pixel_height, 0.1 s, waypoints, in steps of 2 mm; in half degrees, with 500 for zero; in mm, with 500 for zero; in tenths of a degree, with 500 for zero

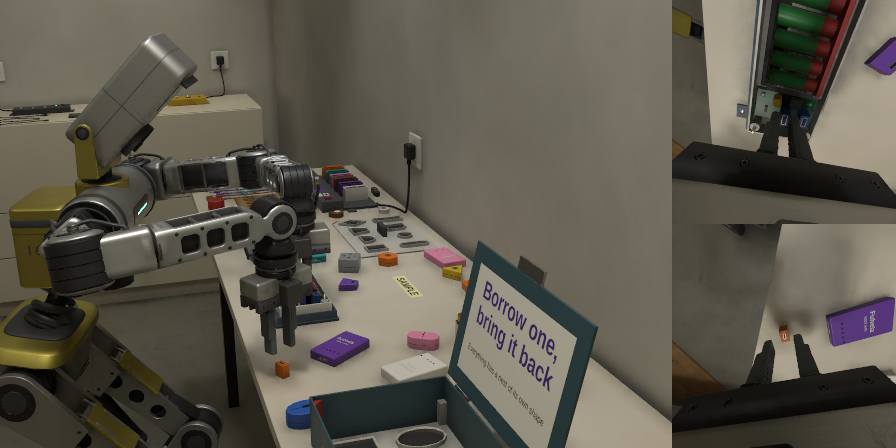R -105 570 1172, 0 100 0, 72 0 69, 28. L -81 576 1409, 1 100 0, 97 -1 24, 13. Base. Camera 1430, -1 30 95, 100 3 0

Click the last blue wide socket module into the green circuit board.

R279341430 L300289425500500501487 B500500500
